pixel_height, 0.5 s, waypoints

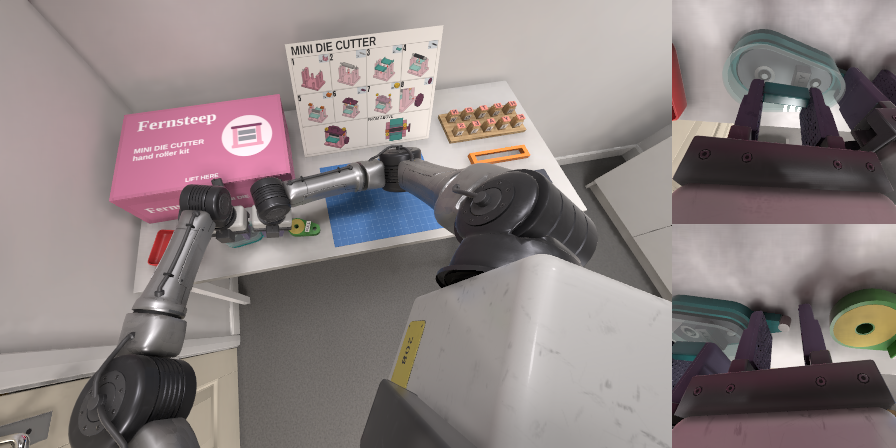R -177 658 256, -19 98 -2, 97 19 12, 30. L -262 626 233, 0 100 0, 99 0 12, 39. Base. Camera 677, 0 92 38, 100 0 0

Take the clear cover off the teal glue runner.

R275230004500500497499 L232230066500499500461 B500500500
